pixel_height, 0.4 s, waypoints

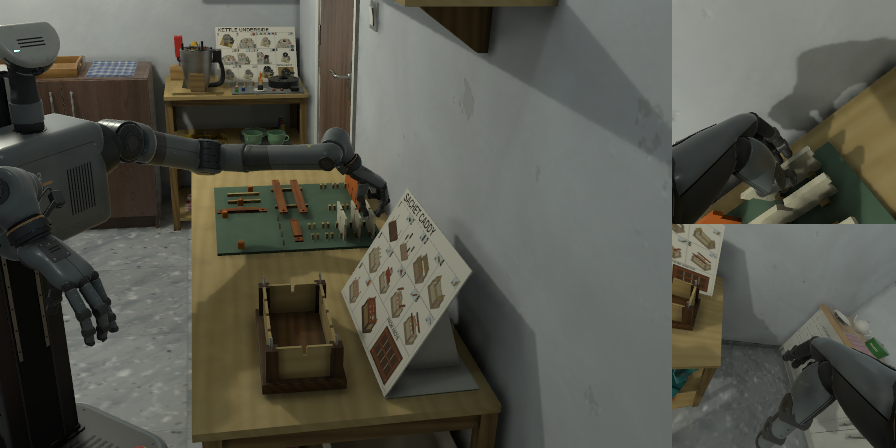R -386 606 997, 0 100 0, 87 0 -49, 96, tips 17 -13 122, 29 106 123, 6 107 125, -18 107 121. L 117 801 1913, 1 100 -1, -99 0 -16, 16, tips 17 -30 124, 25 -63 125, 6 -63 125, -13 -40 67. Base. Camera 879, 1 40 92, 100 -2 0

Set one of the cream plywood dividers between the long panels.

R078317274 L371211076500502500493t500494500i500505500m500505500r500500500 B500500500
